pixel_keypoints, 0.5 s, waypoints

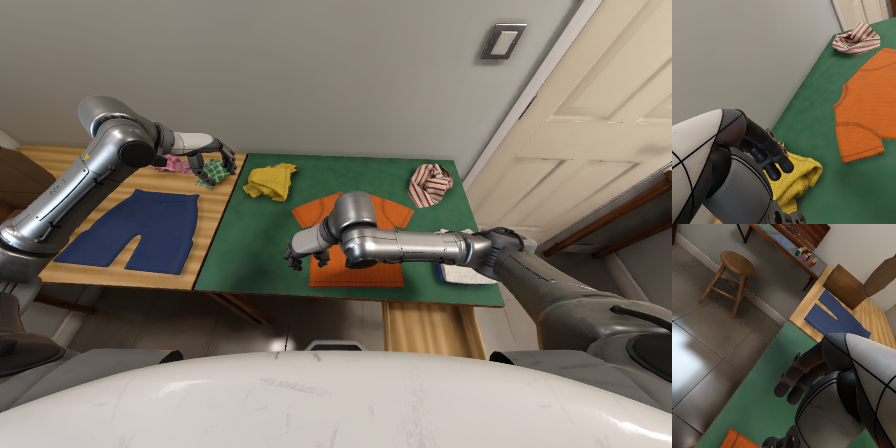R -70 109 604, 0 56 83, -100 0 0, 42, tips 14 22 134, 25 79 135, 6 81 135, -11 81 131. L -314 -133 614, 3 54 84, -62 67 -41, 40, tips 14 -23 134, 25 -79 135, 6 -81 135, -11 -81 131. Base. Head 0 56. Camera 1498, 0 -56 -83

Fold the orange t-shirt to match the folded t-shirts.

R471541576487569565463569564t500499500i500502500m500500500r500500500 L437417758438460735457451706t500502500i501499500m500500500r500500500 B500500500
